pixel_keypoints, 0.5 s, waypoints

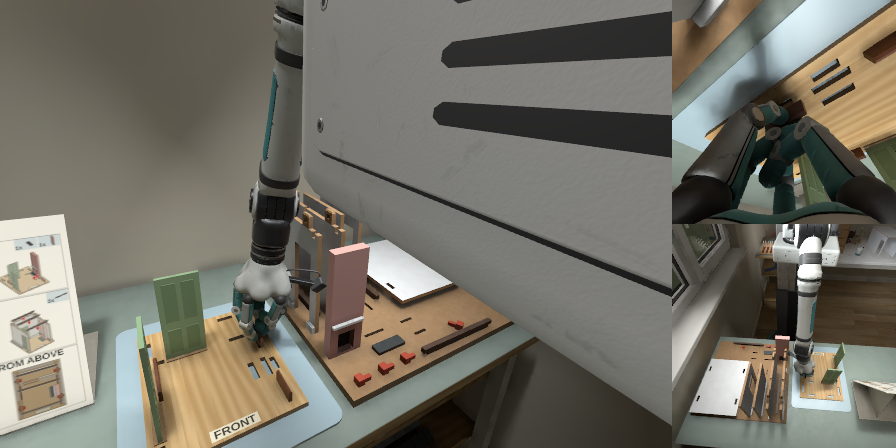R -147 201 631, -17 94 28, -83 1 -55, 4, tips 0 -6 144, -20 7 92, 6 10 147, -6 10 147, 14 4 119. Base. Camera 469, 5 -93 -36

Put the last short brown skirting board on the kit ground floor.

R433572509427655502418658506t500513491i500499502m494489493r506489493l502501497 B500500500
